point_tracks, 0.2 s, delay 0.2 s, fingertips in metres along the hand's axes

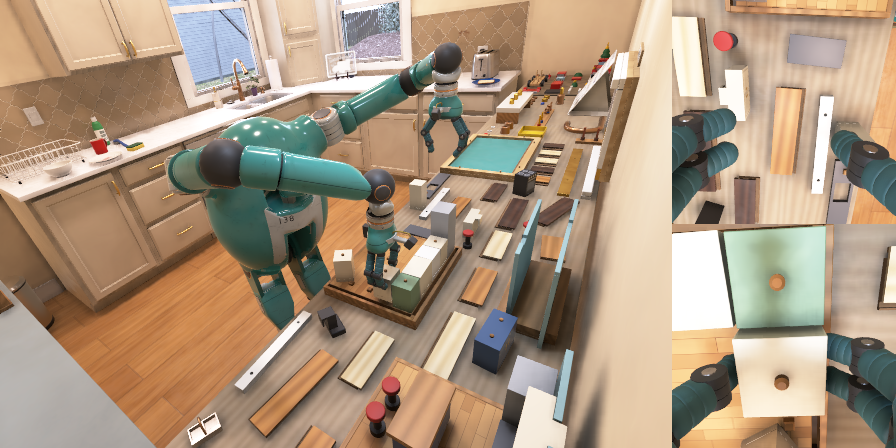R 119 122 829, 15 85 51, -57 49 -66, 43, tips 0 -31 146, 12 29 146, -12 29 146. L 306 -213 985, 13 85 50, -80 -21 56, 58, tips 0 38 145, 12 -37 147, -12 -37 146. Base. Camera 639, -13 -85 -51
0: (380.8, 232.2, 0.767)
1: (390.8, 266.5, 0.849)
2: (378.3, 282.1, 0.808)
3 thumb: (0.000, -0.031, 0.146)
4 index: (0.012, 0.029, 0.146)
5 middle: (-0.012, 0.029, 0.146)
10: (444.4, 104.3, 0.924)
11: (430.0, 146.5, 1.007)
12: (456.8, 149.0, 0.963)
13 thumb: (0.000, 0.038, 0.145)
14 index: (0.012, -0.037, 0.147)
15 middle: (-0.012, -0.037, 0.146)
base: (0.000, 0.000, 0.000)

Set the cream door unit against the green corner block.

0: (381.1, 236.4, 0.772)
1: (389.6, 272.0, 0.849)
2: (380.2, 283.8, 0.818)
3 thumb: (0.000, -0.016, 0.142)
4 index: (0.012, 0.018, 0.144)
5 middle: (-0.012, 0.017, 0.143)
10: (444.4, 104.3, 0.924)
11: (429.9, 146.5, 1.007)
12: (456.9, 149.0, 0.963)
